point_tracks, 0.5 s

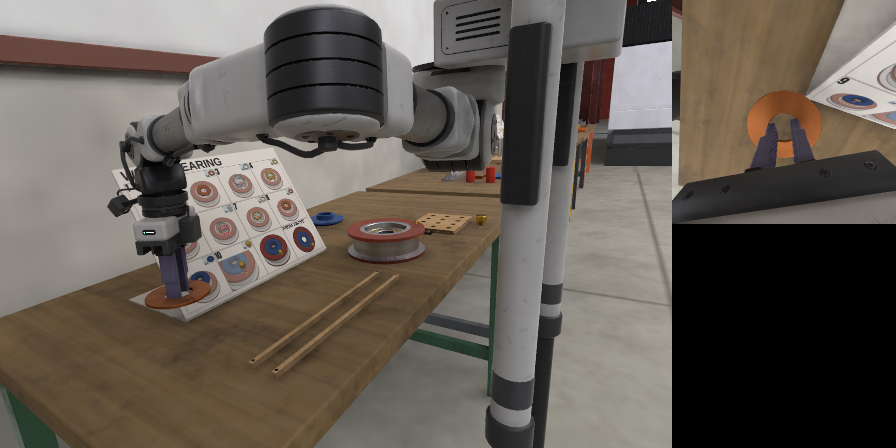R -251 101 626, 5 97 25, 4 -25 97, 19. Base. Camera 324, -7 -96 -25
0: (165.0, 212.9, 0.597)
1: (171.2, 291.6, 0.607)
2: (181.8, 281.7, 0.645)
base: (0.000, 0.000, 0.000)

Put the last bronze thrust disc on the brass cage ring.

0: (232.9, 192.4, 0.693)
1: (237.6, 260.8, 0.703)
2: (243.7, 253.2, 0.743)
